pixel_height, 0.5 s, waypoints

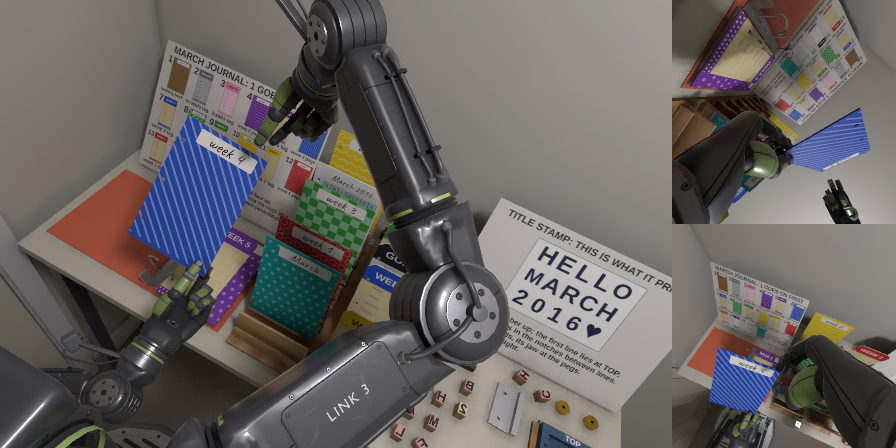R -17 419 483, -50 85 -18, 38 40 83, 16, tips 15 31 124, 24 62 125, 6 62 125, -10 39 62, -21 39 56. L -106 633 388, 40 -72 57, -21 -67 -71, 0, tips 15 -41 124, 24 -51 125, 5 -52 124, -10 -43 56, -22 -42 51. Base. Camera 824, 15 77 62, 98 -19 0

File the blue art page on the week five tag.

R328188355512499479501t500500500i501501500m501501500r499501503l500500504 L203278153459501503500t504466481i494521489m500513492r500500500l500500500 B500500500
